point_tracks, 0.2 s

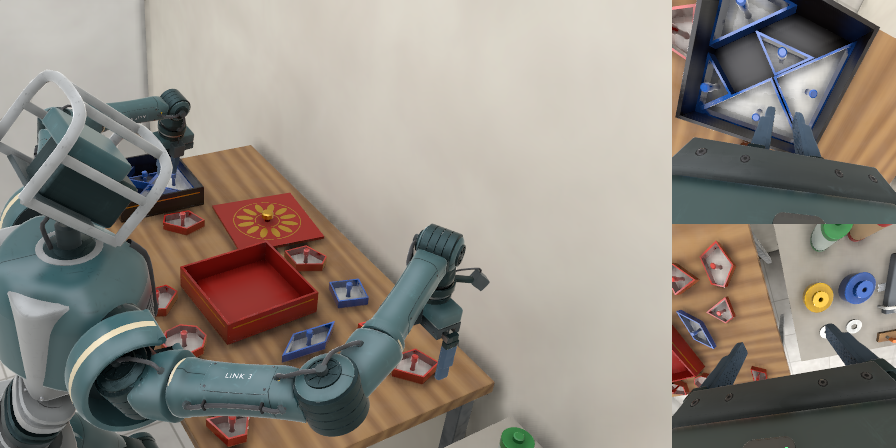R 140 209 1281, -9 83 55, 53 51 -68, 110. L -440 -141 1994, -23 71 66, 75 -30 58, 26. Base. Camera 1103, 9 -83 -55
0: (430.0, 291.8, 1.214)
1: (396.0, 324.3, 1.325)
2: (442.8, 372.7, 1.237)
10: (170.2, 132.5, 1.915)
11: (173.8, 166.7, 2.008)
12: (158.3, 171.2, 1.981)
base: (0.000, 0.000, 0.000)

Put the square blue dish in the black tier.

0: (430.0, 292.1, 1.214)
1: (396.0, 324.5, 1.325)
2: (442.7, 373.0, 1.236)
10: (186.8, 142.9, 1.878)
11: (193.4, 177.6, 1.971)
12: (175.8, 179.8, 1.953)
